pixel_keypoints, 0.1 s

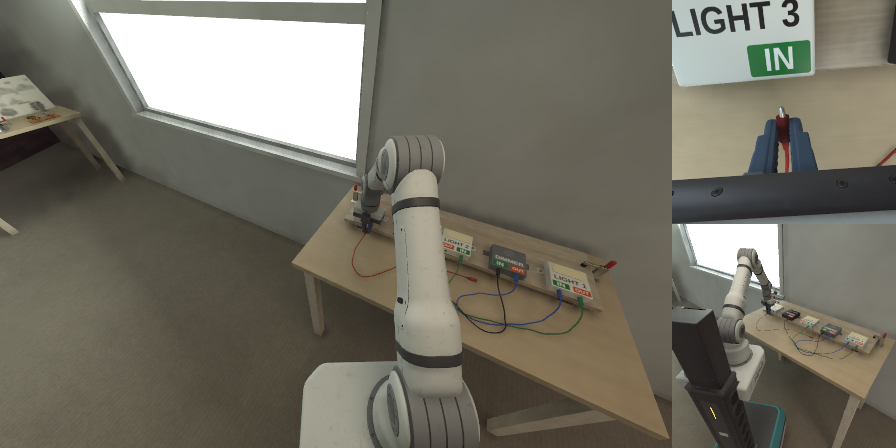R 126 24 949, 0 71 70, 89 33 -33, 10. Base. Camera 1551, 0 -71 -70

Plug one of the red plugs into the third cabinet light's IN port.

R533473514529504511533507515
